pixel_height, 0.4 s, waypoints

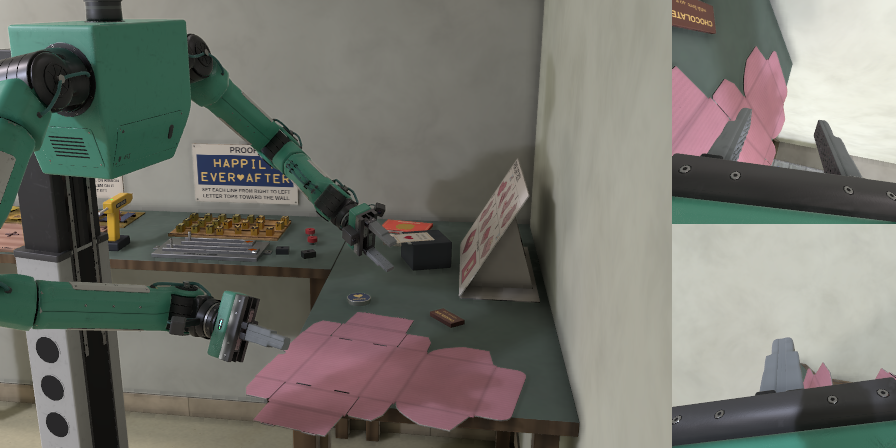R -96 540 1132, 86 7 -51, -27 91 -33, 0. L 109 547 1587, 58 37 -73, 4 -90 -43, 66. Base. Camera 714, 0 29 96, 100 1 0

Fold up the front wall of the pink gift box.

R285327184437452503500 L391247178524561436500 B500500500
